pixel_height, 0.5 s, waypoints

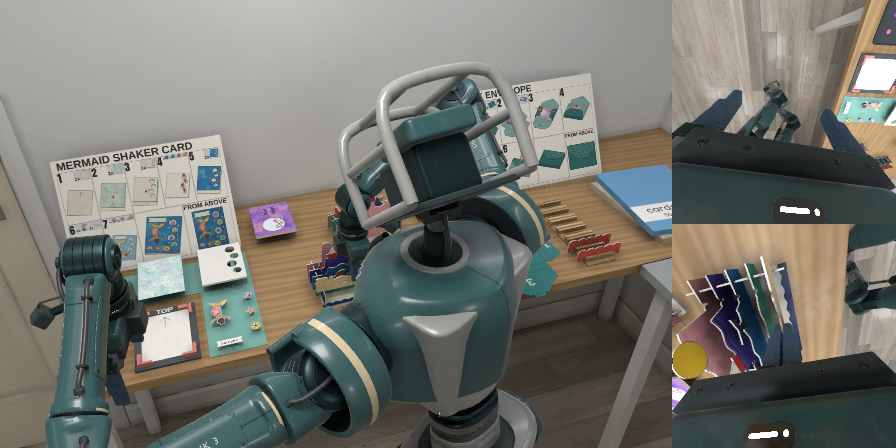R 7 932 1060, 0 100 0, 28 0 -96, 1. L -342 705 610, 0 100 0, -9 -1 100, 110. Base. Camera 1005, -2 60 80, 100 4 0

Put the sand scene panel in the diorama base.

R354277061500500500499 L128363300 B500500500
